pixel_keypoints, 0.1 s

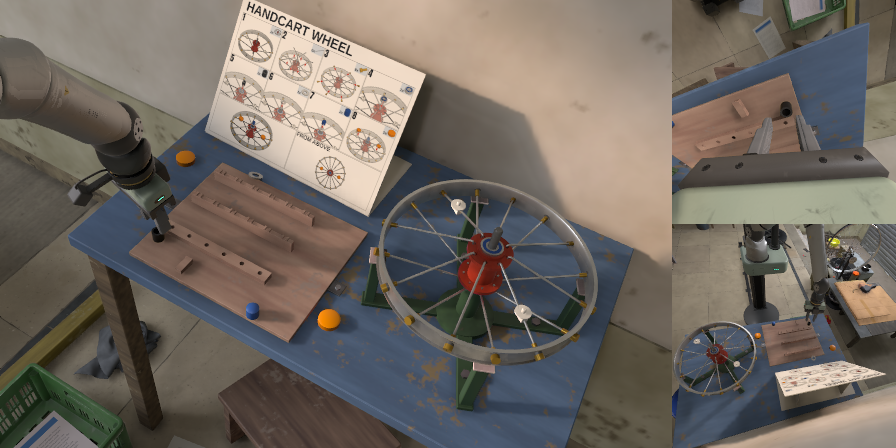R -303 -9 1122, 4 56 83, -72 -56 42, 33. Camera 916, 9 -66 -75

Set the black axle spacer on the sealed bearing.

R297427506327506506309480505
